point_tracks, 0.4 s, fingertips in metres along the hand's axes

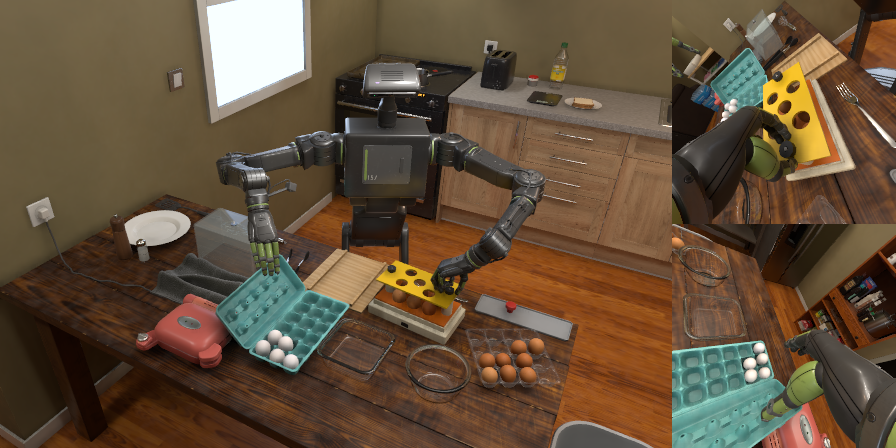R -182 96 1489, 1 86 52, 29 49 -82, 96, tips 15 -12 123, 21 106 124, 4 106 125, -13 107 122, -28 104 102. L 338 194 1590, 0 86 52, 93 19 -31, 31, tips 15 -23 125, 23 -69 125, 6 -69 125, -10 -40 60, -22 -40 54. Base. Camera 1910, 1 -86 -52
0: (266.7, 220.5, 1.427)
1: (266.0, 246.4, 1.536)
2: (273.9, 269.1, 1.441)
3 thumb: (0.015, -0.012, 0.123)
4 index: (0.021, 0.106, 0.124)
5 middle: (0.004, 0.106, 0.125)
6 ring: (-0.013, 0.107, 0.122)
7 little: (-0.028, 0.104, 0.102)
10: (452.9, 254.8, 1.528)
11: (456.7, 289.9, 1.582)
12: (439.8, 286.0, 1.598)
13 thumb: (0.015, -0.023, 0.125)
14 index: (0.023, -0.069, 0.125)
15 middle: (0.006, -0.069, 0.125)
16 ring: (-0.010, -0.040, 0.060)
17 little: (-0.022, -0.040, 0.054)
base: (0.000, 0.000, 0.000)

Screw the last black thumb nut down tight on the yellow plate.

0: (266.8, 220.5, 1.427)
1: (266.0, 246.4, 1.536)
2: (274.0, 269.1, 1.441)
10: (452.9, 254.7, 1.528)
11: (455.4, 286.0, 1.598)
12: (441.0, 289.8, 1.582)
13 thumb: (0.015, -0.024, 0.125)
16 ring: (-0.010, -0.040, 0.065)
17 little: (-0.020, -0.038, 0.058)
